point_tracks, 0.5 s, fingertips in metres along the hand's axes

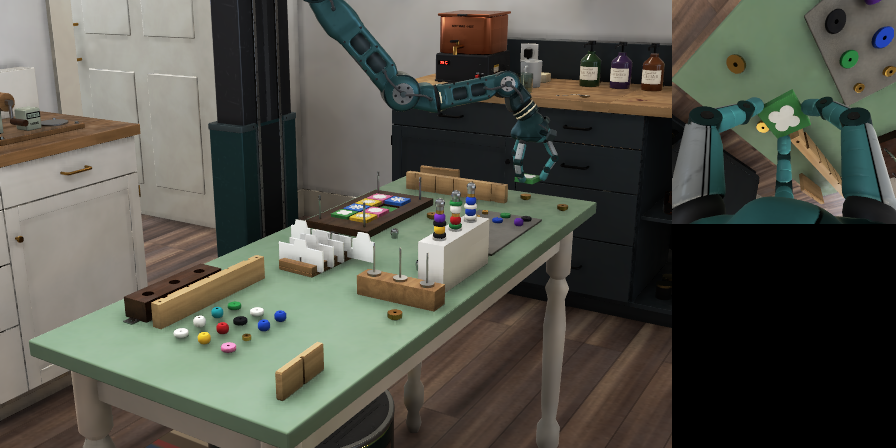R 495 -127 2202, 1 95 30, -99 -3 15, 53, tips 0 -36 152, 28 16 151, -31 18 152. Base. Camera 644, -2 -95 -30
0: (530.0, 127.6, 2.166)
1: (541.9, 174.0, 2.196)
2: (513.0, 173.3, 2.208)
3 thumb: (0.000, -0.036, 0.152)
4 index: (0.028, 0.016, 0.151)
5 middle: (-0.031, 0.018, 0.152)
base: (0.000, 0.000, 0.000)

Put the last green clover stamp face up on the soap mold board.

0: (528.9, 127.0, 2.170)
1: (538.0, 173.3, 2.201)
2: (515.1, 172.8, 2.210)
3 thumb: (0.000, -0.028, 0.150)
4 index: (0.020, 0.011, 0.149)
5 middle: (-0.021, 0.010, 0.149)
base: (-0.020, 0.002, -0.202)
